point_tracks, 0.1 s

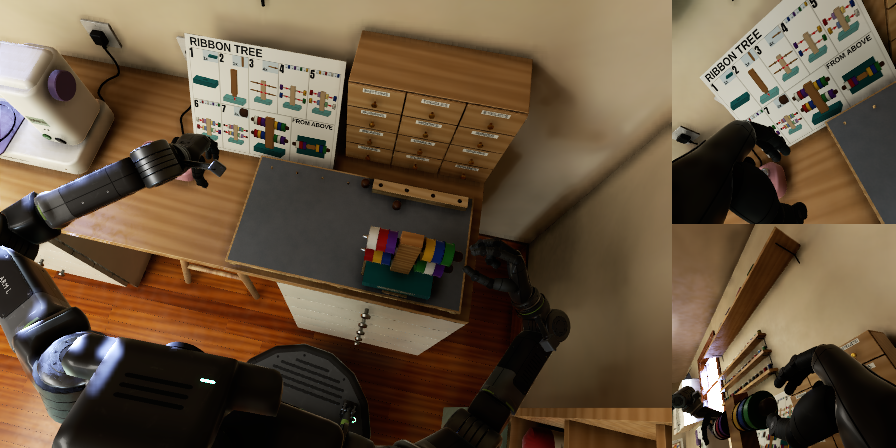R 280 75 891, -96 -27 8, 21 -89 -41, 30, tips 15 25 124, 24 69 125, 6 69 125, -10 40 66, -21 39 60. L -293 -126 1000, 0 39 92, -12 92 -38, 58, tips 15 -10 124, 24 -83 125, 6 -83 126, -10 -40 66, -21 -39 59. Base. Camera 1059, 0 -39 -92
0: (531.2, 276.0, 0.882)
1: (468.4, 270.0, 0.901)
2: (476.7, 249.2, 0.881)
3: (0.015, 0.025, 0.124)
4: (0.024, 0.069, 0.125)
5: (0.006, 0.069, 0.125)
6: (-0.010, 0.040, 0.066)
7: (-0.021, 0.039, 0.060)
10: (191.0, 138.3, 0.890)
11: (202.9, 183.0, 0.985)
12: (210.8, 153.5, 1.015)
13: (0.015, -0.010, 0.124)
14: (0.024, -0.083, 0.125)
15: (0.006, -0.083, 0.126)
16: (-0.010, -0.040, 0.066)
17: (-0.021, -0.039, 0.059)
base: (0.000, 0.000, 0.000)

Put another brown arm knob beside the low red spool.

0: (524.5, 267.5, 0.889)
1: (462.3, 263.8, 0.907)
2: (469.9, 242.7, 0.887)
6: (-0.010, 0.040, 0.065)
7: (-0.021, 0.039, 0.059)
10: (190.8, 138.5, 0.889)
11: (202.7, 183.2, 0.985)
12: (210.7, 153.5, 1.015)
13: (0.015, -0.011, 0.124)
17: (-0.022, -0.039, 0.058)
base: (0.001, 0.000, -0.027)
